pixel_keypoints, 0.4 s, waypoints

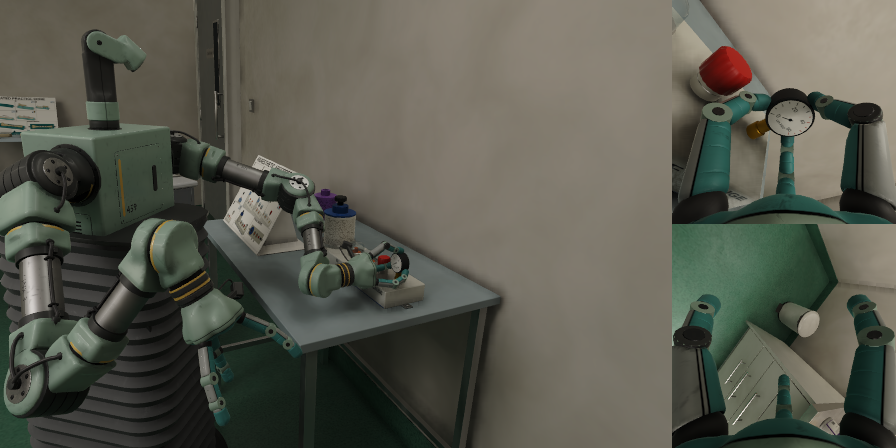R -135 238 699, 48 86 15, 59 -19 -79, 142, tips 0 -82 147, 71 41 147, -71 41 147. L 164 108 1204, 89 -11 45, 4 -95 -31, 47, tips 0 38 146, 25 -10 144, -28 -10 145. Base. Camera 547, 5 -96 -29

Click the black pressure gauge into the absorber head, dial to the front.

R372632500t500500500i500500500m500500500 L522566498562543501559569497t500458480i461519471m542520469 B500501500
